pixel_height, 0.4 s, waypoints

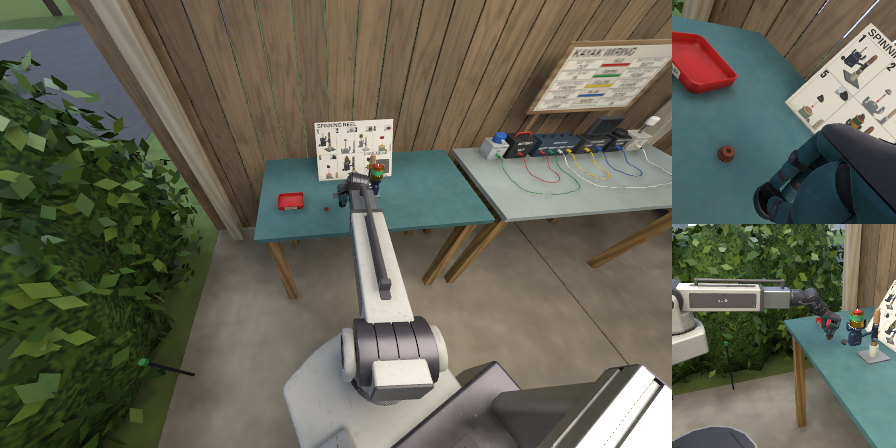R 32 746 758, 0 100 1, -32 -1 95, 4, tips 15 39 121, 23 59 122, 6 56 123, -8 28 65, -17 31 57. Base. Camera 826, 0 77 64, 100 0 0

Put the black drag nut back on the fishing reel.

R347184172499509500496t501520491i498491497m500488494r500501498l501500501 B500500500
